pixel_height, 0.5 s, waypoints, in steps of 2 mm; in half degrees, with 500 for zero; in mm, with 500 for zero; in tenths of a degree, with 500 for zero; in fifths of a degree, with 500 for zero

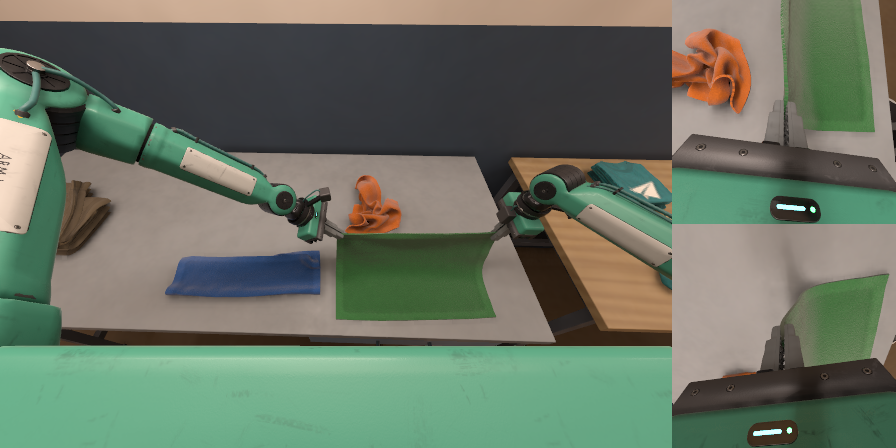R 445 590 383, -8 100 4, 0 4 -100, 3. L 6 586 384, 68 73 3, -11 14 -98, 3. Base. Head 0 54. Camera 1538, 0 81 58, 100 0 0

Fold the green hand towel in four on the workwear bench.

R498245470511500501497 L338244472512500500497 B500500500
